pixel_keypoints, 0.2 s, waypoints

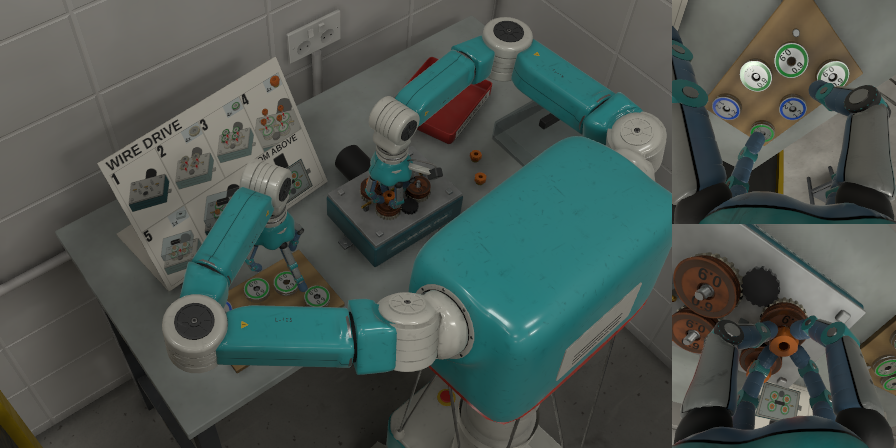R 105 -56 1697, 1 60 80, -92 31 -22, 20, tips 0 -17 122, 17 0 123, 0 16 122, -17 0 123. L -113 59 1590, 1 59 80, 81 -48 34, 60, tips 0 37 124, 93 0 111, 0 -36 123, -92 0 112. Base. Camera 1453, -1 -60 -80

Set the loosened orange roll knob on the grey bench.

R554395499557451499547459499t500518489i473500483m500474483r528500482 L434488500457529501419563499i503500497m500500500r496500496
